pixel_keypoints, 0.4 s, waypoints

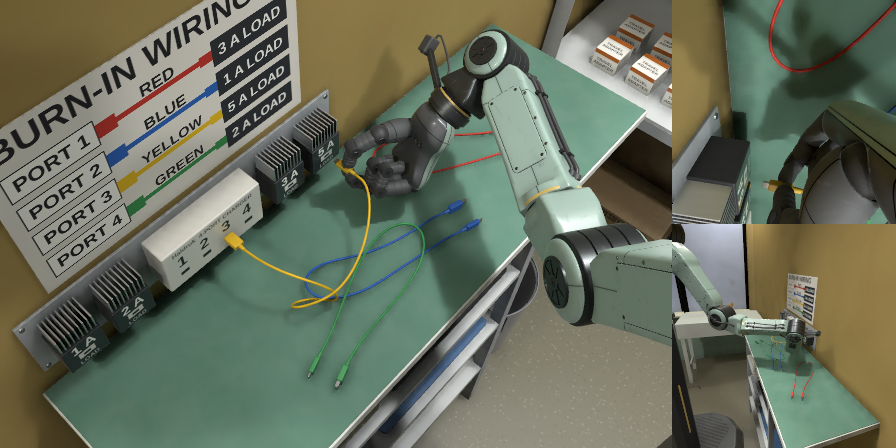R 10 -76 1069, -94 32 -12, 13 67 73, 0, tips 22 44 129, 25 65 132, 8 54 76, -14 52 67. Base. Camera 928, 0 -57 -82

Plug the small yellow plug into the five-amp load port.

R575381509499411510500426510t503518490i504482487m500500499r500500500
